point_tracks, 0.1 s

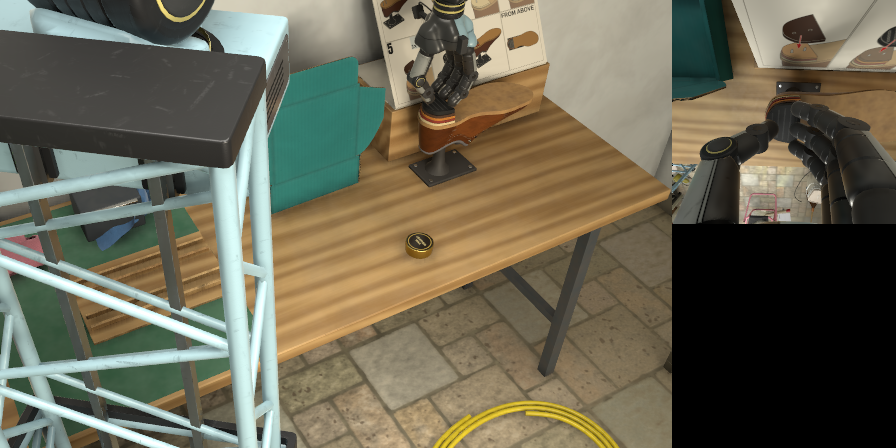R 206 -270 1621, -3 74 67, 88 -30 37, 14, tips 0 -20 175, 30 18 178, 0 18 178, -30 18 178. Base. Camera 1095, 2 -74 -67
0: (443.4, 37.8, 1.540)
1: (429.3, 92.7, 1.614)
2: (443.3, 88.7, 1.627)
3: (0.000, -0.020, 0.175)
4: (0.030, 0.018, 0.178)
5: (0.000, 0.018, 0.178)
6: (-0.030, 0.018, 0.178)
base: (0.000, 0.000, 0.000)

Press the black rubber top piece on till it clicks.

0: (443.2, 37.6, 1.541)
1: (430.3, 92.2, 1.616)
2: (442.0, 88.8, 1.626)
3: (0.000, -0.019, 0.175)
4: (0.030, 0.017, 0.178)
5: (0.000, 0.017, 0.178)
6: (-0.030, 0.018, 0.179)
